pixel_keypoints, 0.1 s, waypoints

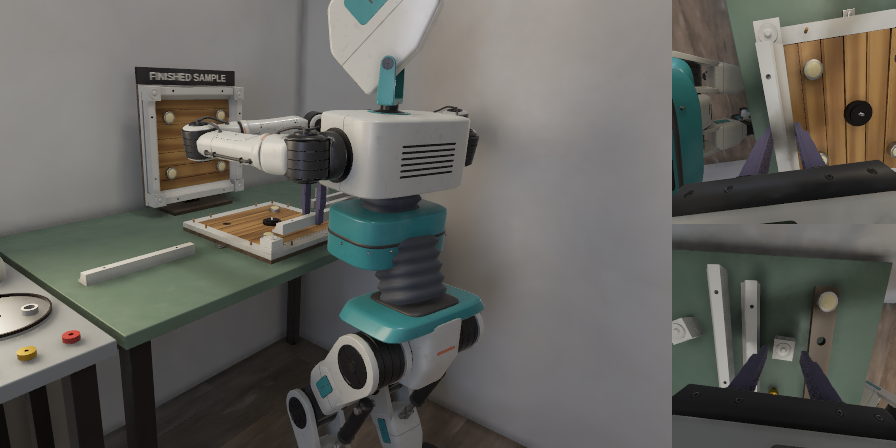R 93 -119 1750, -5 95 30, 72 24 -65, 60. L -65 -18 1351, -5 95 31, -79 -23 57, 37. Base. Camera 476, 6 -95 -30

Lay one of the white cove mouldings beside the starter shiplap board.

R527409504516454504532460504 L478426499470486497483492501 B500500500
